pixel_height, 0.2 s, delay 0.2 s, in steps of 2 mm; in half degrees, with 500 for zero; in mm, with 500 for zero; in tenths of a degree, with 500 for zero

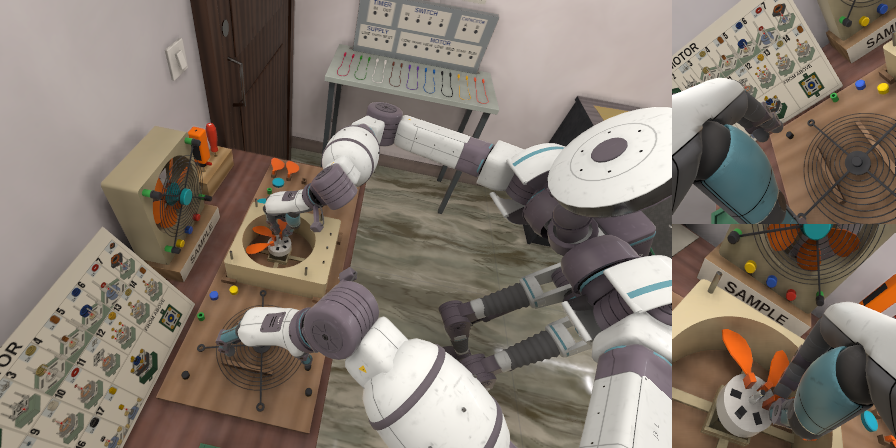R -68 776 655, -5 99 10, -95 -8 31, 0, tips 21 45 153, 25 68 155, 9 55 78. L -51 679 274, 0 100 0, 98 0 -18, 119, tips 22 14 152, 30 -130 154, 6 -130 154. Base. Camera 1697, 8 74 66, 99 -11 0

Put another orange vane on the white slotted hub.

R280231456500500500501t501509498i502490497m500500500 L268349509 B500500500
